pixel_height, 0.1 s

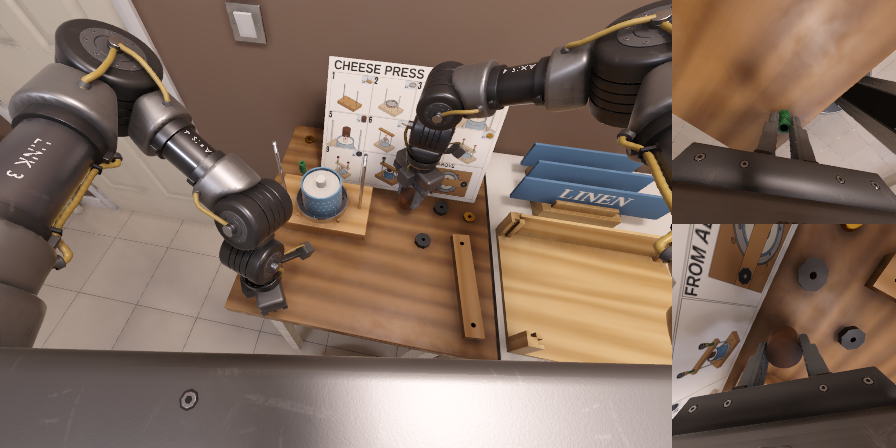R 181 588 438, 0 100 0, 51 0 -86, 42. L -128 614 193, 0 100 0, 32 0 -95, 16. Base. Camera 642, 0 85 52, 100 0 0

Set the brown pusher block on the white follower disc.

R406175094500500500491 L275296028500500500493 B500500500
